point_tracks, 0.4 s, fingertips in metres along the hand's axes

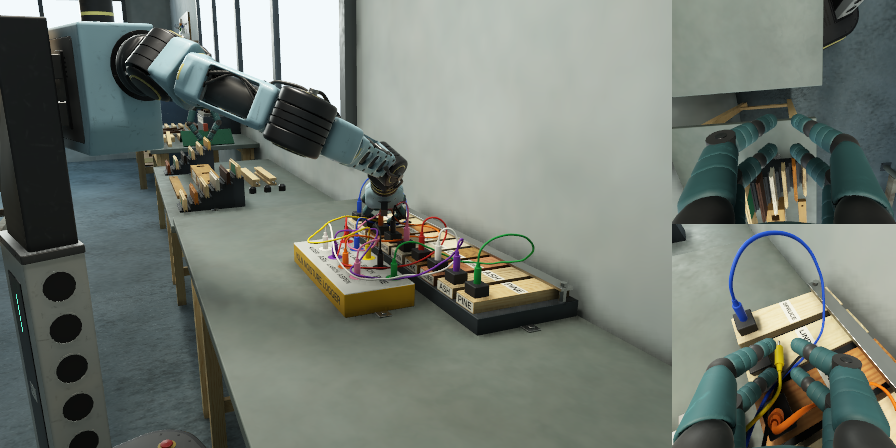R 111 -24 1320, 6 43 90, 100 1 -7, 14, tips 19 -15 131, 19 15 131, -19 15 131, -19 -15 131. L -388 -262 1673, 4 98 19, -97 8 -25, 14, tips 19 15 131, 19 -15 131, -19 -15 131, -19 15 131. Base. Camera 419, -2 -96 -27
0: (383.4, 187.4, 1.212)
1: (375.3, 212.5, 1.321)
2: (389.9, 212.6, 1.318)
3 thumb: (0.019, -0.015, 0.131)
4 index: (0.019, 0.015, 0.131)
5 middle: (-0.019, 0.015, 0.131)
6 ring: (-0.019, -0.015, 0.131)
10: (200.5, 93.1, 1.651)
11: (198.0, 134.9, 1.669)
12: (209.7, 134.3, 1.677)
13 thumb: (0.019, 0.015, 0.131)
14 index: (0.019, -0.015, 0.131)
15 middle: (-0.019, -0.015, 0.131)
16 ring: (-0.019, 0.015, 0.131)
base: (0.000, 0.000, 0.000)

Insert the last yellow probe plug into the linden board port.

0: (388.3, 187.2, 1.220)
1: (379.9, 212.0, 1.329)
2: (394.5, 212.1, 1.326)
3 thumb: (0.019, -0.015, 0.132)
5 middle: (-0.019, 0.015, 0.132)
10: (200.6, 93.1, 1.651)
11: (198.1, 134.9, 1.669)
12: (209.7, 134.4, 1.677)
13 thumb: (0.019, 0.015, 0.132)
